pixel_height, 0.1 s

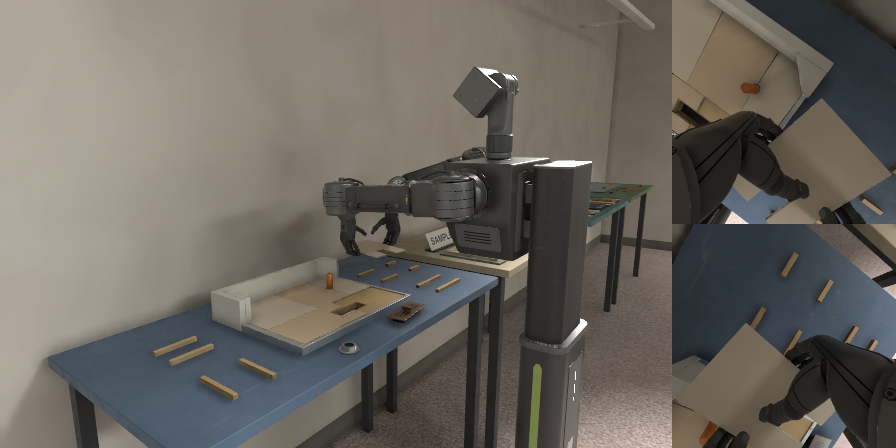R 143 389 1687, -62 61 -49, 49 80 36, 62, tips 13 2 105, 17 77 106, 3 76 105, -11 77 102, -24 79 90. L 72 389 1631, 64 60 48, 47 -80 38, 63, tips 13 -2 105, 17 -77 105, 3 -77 105, -10 -77 102, -23 -78 91. Base. Camera 527, 0 19 98, 100 2 0

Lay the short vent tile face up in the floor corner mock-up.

R377238138500500500499t500500499i500498500m500500500r500500500l500501500 L358242138500500500499t500500500i500501501m500500500r500500500l500500500 B500500500
